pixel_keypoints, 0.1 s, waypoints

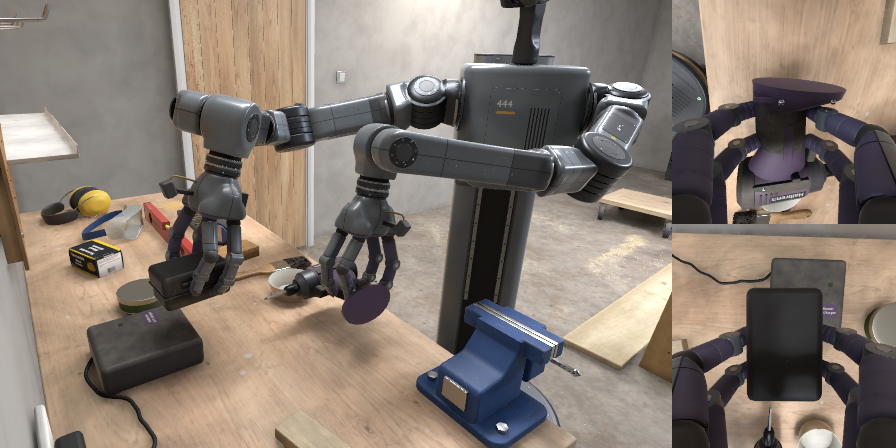R -235 89 787, -26 96 12, -64 -26 72, 71, tips 22 -44 175, 22 46 176, -22 41 175, -22 -40 175. L 37 122 862, -15 97 20, -76 2 -65, 49, tips 22 31 176, 22 -37 175, -22 -35 175, -22 35 176. Camera 518, 2 -93 -36

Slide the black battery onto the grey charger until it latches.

R364515505355628516340600504t500536489i500447482m500452482r500547482 L529540522507633528528627518t501463484i500548479m500549477r500451477
